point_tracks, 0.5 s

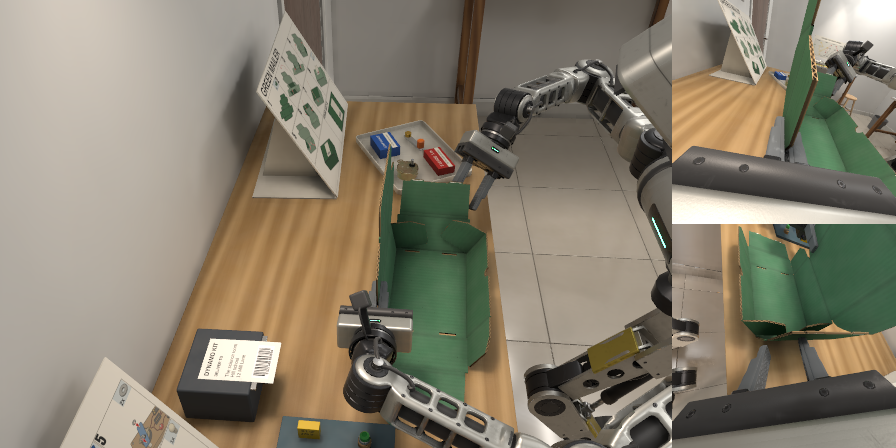R 250 -51 1187, -48 88 -6, -85 -48 -23, 40. L 72 109 1001, 13 -52 85, 99 5 -12, 2. Base. Camera 1688, -3 -76 -64
0: (491.5, 143.6, 1.194)
1: (475.3, 204.4, 1.194)
2: (450.7, 189.5, 1.180)
10: (373.1, 338.3, 0.899)
11: (385.2, 289.3, 0.999)
12: (371.6, 288.5, 1.002)
base: (0.000, 0.000, 0.000)

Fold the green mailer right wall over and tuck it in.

0: (515.4, 165.6, 1.140)
1: (506.2, 237.1, 1.150)
2: (451.4, 199.9, 1.143)
10: (373.0, 337.8, 0.899)
11: (384.2, 289.2, 1.000)
12: (372.1, 288.4, 1.002)
